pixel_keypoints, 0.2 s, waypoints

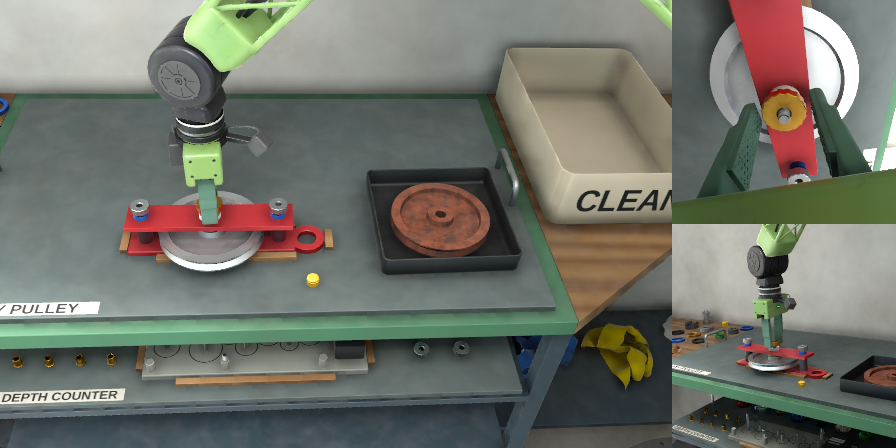R -184 -24 1020, -4 73 69, 14 68 -72, 46. Camera 775, 4 -73 -68

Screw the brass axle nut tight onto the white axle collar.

R367376500366454497382495503
